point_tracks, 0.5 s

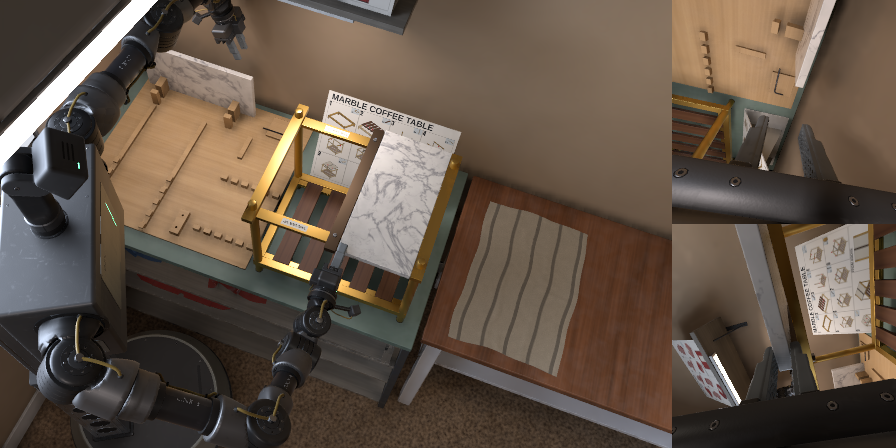R 15 66 1662, 34 -80 48, -10 48 87, 16. L -287 -520 2005, 24 56 79, 33 -81 47, 36. Base. Camera 1849, 5 -49 -87
0: (324.2, 290.8, 1.604)
1: (341.9, 246.3, 1.647)
2: (340.3, 252.7, 1.678)
10: (224.4, 17.4, 1.910)
11: (242.9, 43.2, 2.018)
12: (235.4, 56.1, 1.992)
base: (0.000, 0.000, 0.000)

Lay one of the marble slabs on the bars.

0: (323.2, 290.1, 1.613)
1: (340.2, 246.9, 1.660)
2: (339.6, 250.4, 1.678)
10: (224.1, 17.4, 1.910)
11: (242.6, 43.1, 2.019)
12: (235.1, 56.0, 1.992)
base: (0.000, 0.000, -0.001)
